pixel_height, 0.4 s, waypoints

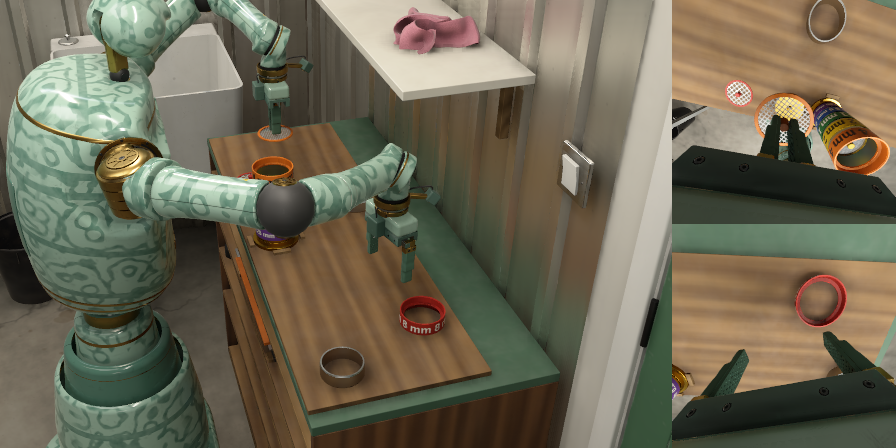R 102 952 1327, 0 100 -1, 53 0 -85, 104. L -143 854 1721, 0 100 1, 30 1 -95, 12. Base. Camera 1076, 0 55 84, 100 0 0

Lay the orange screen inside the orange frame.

R421292082499500499500 L272137255499500500488 B500500500
